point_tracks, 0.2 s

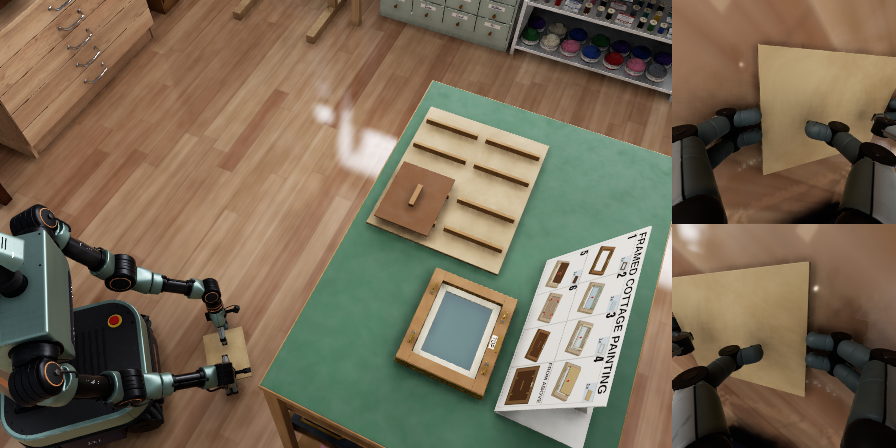R -384 545 2213, -7 24 97, 25 94 -22, 41, tips 0 -29 130, 12 29 131, -12 29 131. L -419 420 2296, 11 79 61, 23 57 -78, 42, tips 0 30 129, 12 -29 131, -12 -30 131. Base. Camera 2153, -2 -55 -84
0: (225.6, 373.6, 2.097)
1: (227.2, 365.3, 2.220)
2: (230.8, 382.2, 2.207)
3: (0.000, -0.029, 0.130)
4: (0.012, 0.029, 0.131)
5: (-0.012, 0.029, 0.131)
10: (216.2, 312.7, 2.223)
11: (224.1, 341.0, 2.271)
12: (222.6, 329.1, 2.320)
13: (0.000, 0.030, 0.129)
14: (0.012, -0.029, 0.131)
15: (-0.012, -0.030, 0.131)
base: (0.000, 0.000, 0.000)

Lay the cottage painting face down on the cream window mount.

0: (225.7, 373.5, 2.099)
1: (227.3, 365.0, 2.221)
2: (230.8, 381.9, 2.208)
3: (0.000, -0.029, 0.129)
4: (0.012, 0.029, 0.130)
10: (216.1, 313.0, 2.222)
11: (224.0, 341.2, 2.271)
12: (222.5, 329.6, 2.319)
13: (0.000, 0.029, 0.129)
15: (-0.012, -0.029, 0.131)
